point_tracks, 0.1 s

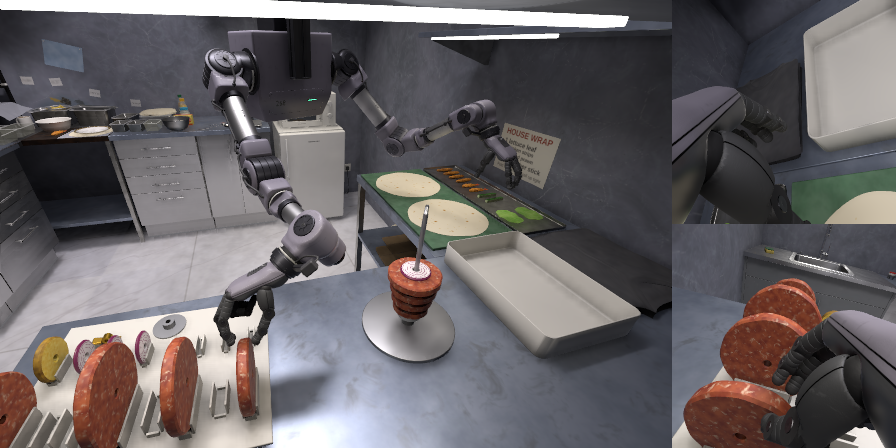R -165 202 559, -12 99 6, -97 -11 -21, 27, tips 15 26 124, 22 68 125, 5 68 125, -11 40 66, -27 37 60. L 522 -146 1034, -1 87 50, -63 -39 67, 96, tips 15 12 123, 26 -105 124, 5 -106 125, -16 -106 122, -40 -102 103. Base. Camera 590, 1 -87 -50
0: (249.9, 269.9, 0.552)
1: (256.2, 336.4, 0.564)
2: (229.1, 335.6, 0.554)
3: (0.015, 0.026, 0.124)
4: (0.022, 0.068, 0.125)
5: (0.005, 0.068, 0.125)
6: (-0.011, 0.040, 0.066)
7: (-0.027, 0.037, 0.060)
10: (502.9, 142.5, 0.975)
11: (476.6, 173.7, 1.073)
12: (510.5, 184.1, 0.995)
13: (0.015, 0.012, 0.123)
14: (0.026, -0.105, 0.124)
15: (0.005, -0.106, 0.125)
16: (-0.016, -0.106, 0.122)
17: (-0.040, -0.102, 0.103)
base: (0.000, 0.000, 0.000)

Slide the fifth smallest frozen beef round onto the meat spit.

0: (250.9, 279.2, 0.554)
1: (255.9, 345.5, 0.564)
2: (231.6, 344.9, 0.555)
3: (0.015, 0.029, 0.124)
4: (0.022, 0.064, 0.125)
5: (0.005, 0.063, 0.125)
